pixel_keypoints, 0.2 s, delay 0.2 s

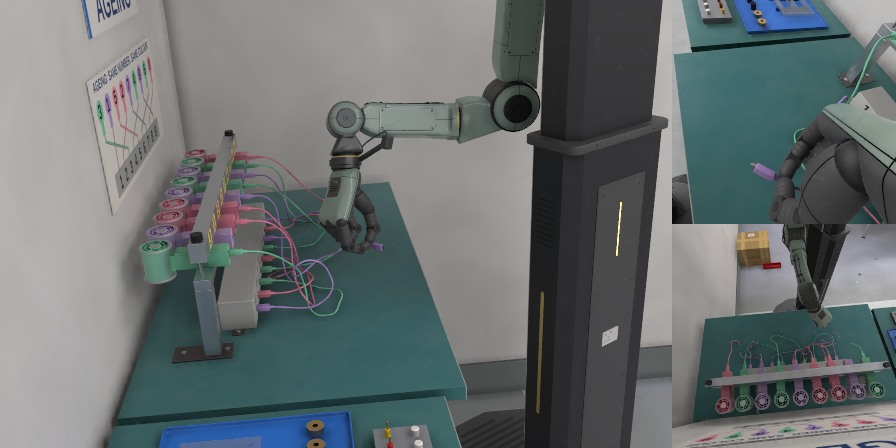R 67 47 1493, 48 79 38, -60 62 -51, 0, tips 22 47 129, 25 64 131, 8 54 76, -13 52 67. Base. Camera 713, -7 -92 -38

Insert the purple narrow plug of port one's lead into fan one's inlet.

R496445506530515488522523494t501508496i501492496m500500500r500500500 B500500500
